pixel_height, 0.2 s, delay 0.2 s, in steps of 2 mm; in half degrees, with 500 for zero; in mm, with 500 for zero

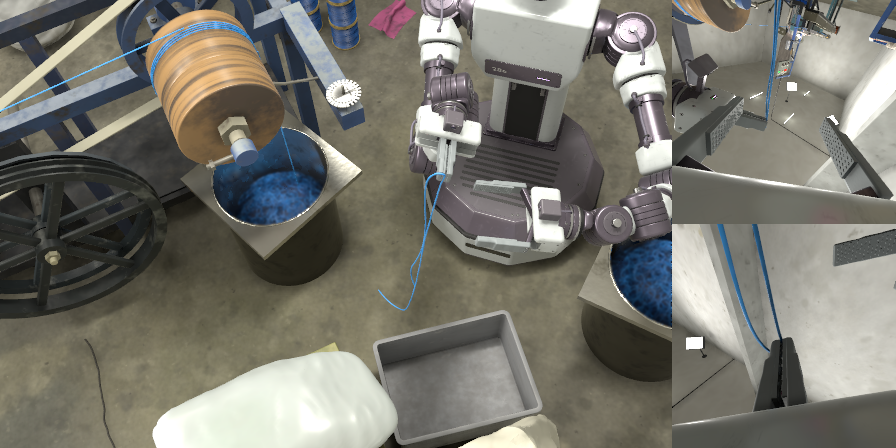R 64 1066 680, -14 -18 -97, 95 24 -18, 1. L 132 1152 661, -98 -20 7, -7 0 -100, 104. Camera 2149, -10 87 49, 99 11 0

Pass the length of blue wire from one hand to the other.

R445178544500500501499 L482212499500500500500
